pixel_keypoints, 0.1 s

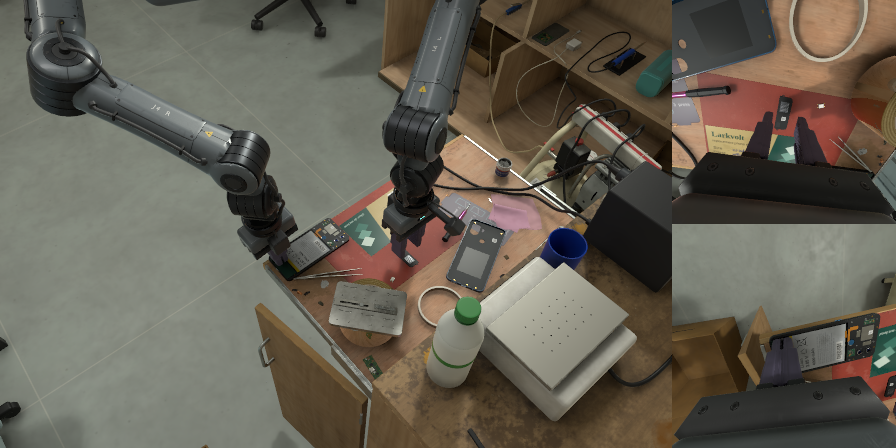R -111 61 1114, 12 52 85, 77 -59 25, 3. L 135 38 1095, 2 60 80, -78 51 -36, 32. Camera 1696, -1 -60 -80

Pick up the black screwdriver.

R428497499436552499448538500 L574470500
